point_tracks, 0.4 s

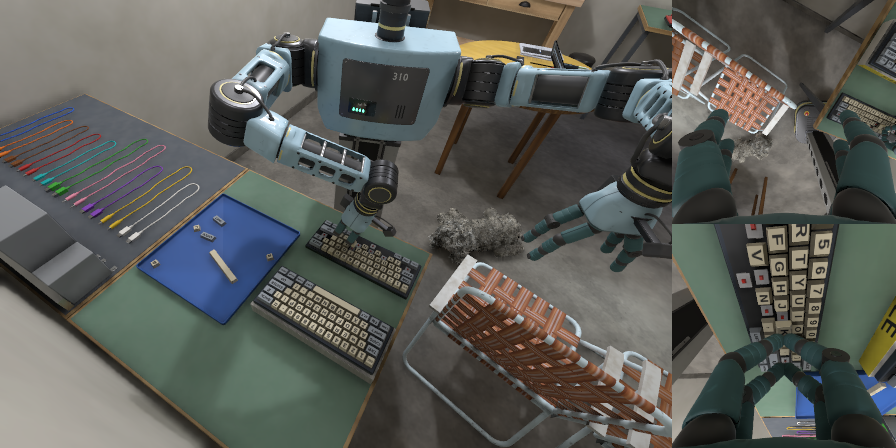R 28 26 783, -28 49 82, -53 63 -56, 0, tips 19 -6 131, 19 7 132, -19 5 131, -19 -5 131. L 393 44 500, -6 64 77, -99 -14 4, 112, tips 19 66 131, 19 -66 131, -19 -66 131, -19 66 131. Base. Camera 688, 6 -64 -77
0: (362.2, 208.2, 0.684)
1: (347.7, 230.4, 0.789)
2: (343.7, 235.4, 0.777)
3: (0.019, -0.006, 0.131)
4: (0.019, 0.007, 0.132)
5: (-0.019, 0.005, 0.131)
6: (-0.019, -0.005, 0.131)
10: (630.8, 199.1, 0.408)
11: (531.8, 244.0, 0.503)
12: (612.7, 255.1, 0.498)
13: (0.019, 0.066, 0.131)
14: (0.019, -0.066, 0.131)
15: (-0.019, -0.066, 0.131)
16: (-0.019, 0.066, 0.131)
base: (0.000, 0.000, 0.000)

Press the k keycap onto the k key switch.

0: (363.9, 210.8, 0.693)
1: (349.2, 232.9, 0.796)
2: (345.6, 238.0, 0.785)
3: (0.019, 0.001, 0.128)
4: (0.019, -0.005, 0.126)
5: (-0.019, -0.006, 0.126)
6: (-0.019, 0.006, 0.126)
10: (630.1, 199.0, 0.408)
11: (531.2, 243.9, 0.503)
12: (612.2, 254.9, 0.498)
